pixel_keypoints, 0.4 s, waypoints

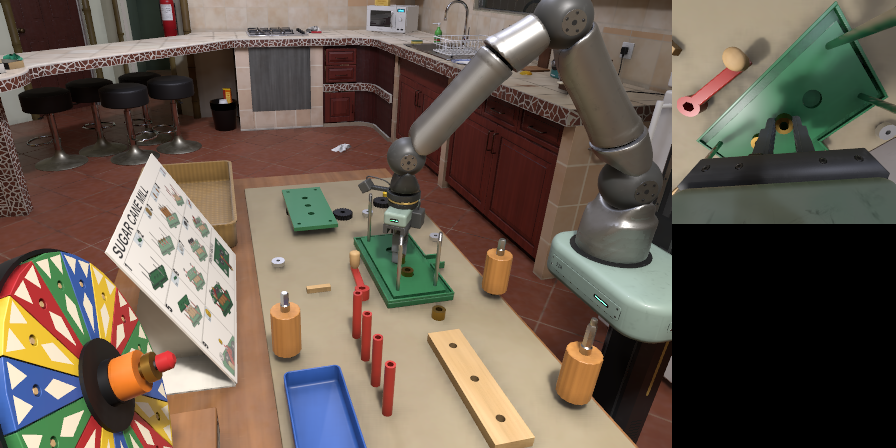R 139 66 1079, -1 89 45, 41 -41 82, 24. Base. Camera 592, 1 -90 -45

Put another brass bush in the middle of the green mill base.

R565472502559548514566544490 B500500500
